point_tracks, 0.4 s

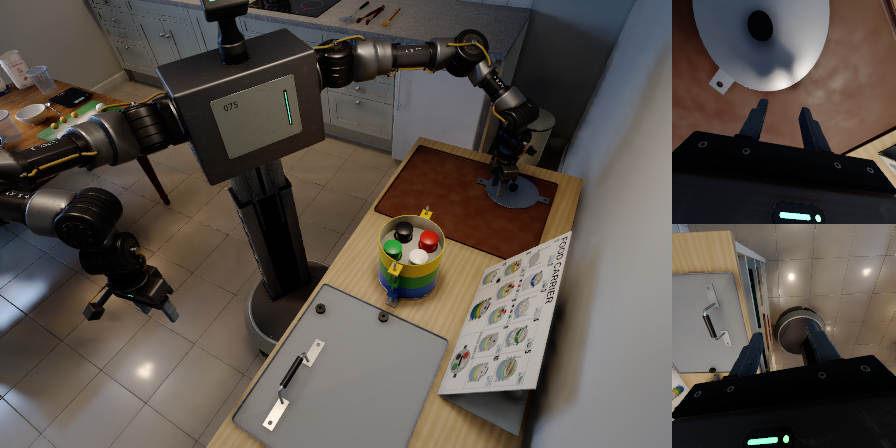R -382 190 834, 7 66 74, -94 -20 27, 60. L 550 -123 1310, 7 66 75, 4 74 -67, 45. Base. Camera 1013, -7 -66 -75
0: (133.2, 280.0, 0.745)
1: (174.2, 315.5, 0.823)
2: (143.7, 306.0, 0.845)
10: (505.6, 159.1, 1.221)
11: (499.5, 193.4, 1.289)
12: (493.4, 180.5, 1.332)
base: (0.000, 0.000, 0.000)

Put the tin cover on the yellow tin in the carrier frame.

0: (133.3, 280.0, 0.745)
1: (174.3, 315.4, 0.823)
2: (143.8, 305.9, 0.845)
10: (512.6, 155.1, 1.231)
11: (509.1, 188.7, 1.300)
12: (497.1, 177.2, 1.341)
